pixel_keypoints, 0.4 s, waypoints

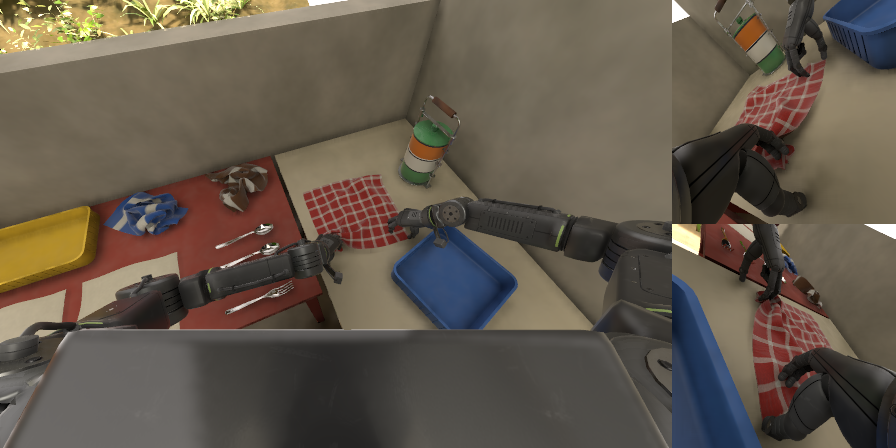R 209 29 722, 0 50 87, -90 -38 22, 45, tips 12 11 104, 20 69 105, 5 68 105, -8 34 56, -18 33 50. L -11 95 683, 0 50 87, -44 78 -44, 50, tips 13 -11 104, 20 -72 105, 5 -75 105, -8 -34 55, -18 -33 50. Base. Head 0 60. Camera 1452, 0 -50 -87

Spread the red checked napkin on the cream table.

R575480488576517488554504491t500497500i500502500m500502500r500500500l500500500 L494518488489562486500528493t500502500i500502500m500501501r500500499l500500500 B500500500 E501500
